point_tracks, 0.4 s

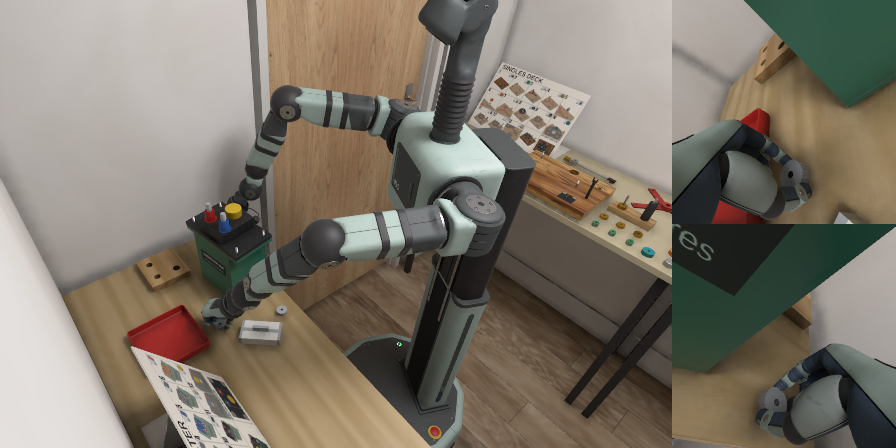R -349 51 1392, -5 76 65, -96 13 -23, 13, tips 13 21 104, 13 55 105, 5 38 53, -9 36 47. L -298 258 1156, -7 76 65, 93 28 -23, 12, tips 14 -23 104, 13 -57 105, 6 -37 55, -8 -36 48. Base. Camera 974, 6 -76 -65
0: (218.5, 209.2, 1.314)
1: (228.3, 238.6, 1.396)
2: (217.6, 240.0, 1.388)
3: (0.013, 0.021, 0.104)
4: (0.013, 0.055, 0.105)
5: (0.005, 0.038, 0.053)
6: (-0.009, 0.036, 0.047)
10: (214.5, 292.4, 1.077)
11: (225.0, 324.7, 1.152)
12: (214.3, 320.7, 1.159)
13: (0.014, -0.023, 0.104)
14: (0.013, -0.057, 0.105)
15: (0.006, -0.037, 0.055)
16: (-0.008, -0.036, 0.048)
base: (0.000, 0.000, 0.000)

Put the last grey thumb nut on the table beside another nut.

0: (218.5, 209.5, 1.315)
1: (228.6, 238.7, 1.397)
2: (217.5, 240.3, 1.389)
3: (0.013, 0.020, 0.104)
4: (0.013, 0.056, 0.105)
10: (214.5, 292.6, 1.078)
11: (225.3, 325.0, 1.152)
12: (214.2, 320.9, 1.160)
13: (0.013, -0.021, 0.104)
14: (0.013, -0.058, 0.105)
